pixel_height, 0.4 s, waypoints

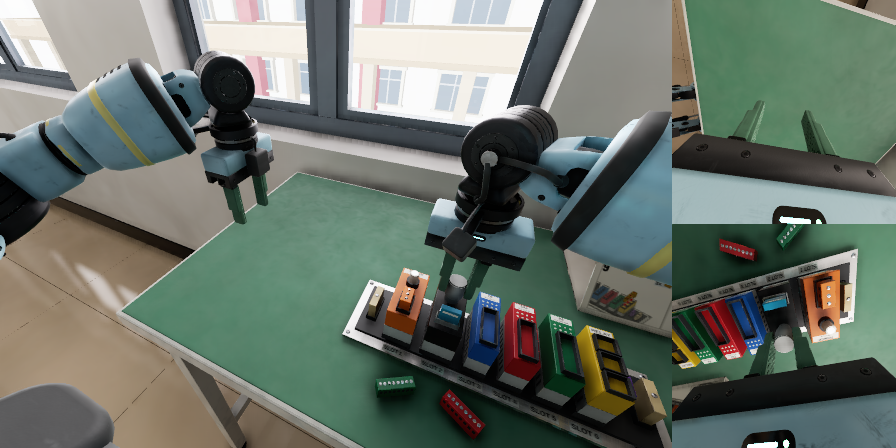R 175 321 280, 0 100 -1, -90 0 44, 24. L -154 289 435, 0 100 0, 43 0 90, 53. Base. Camera 436, 0 60 80, 100 0 0

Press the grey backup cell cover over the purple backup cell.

R455287112500500500476 L250206147
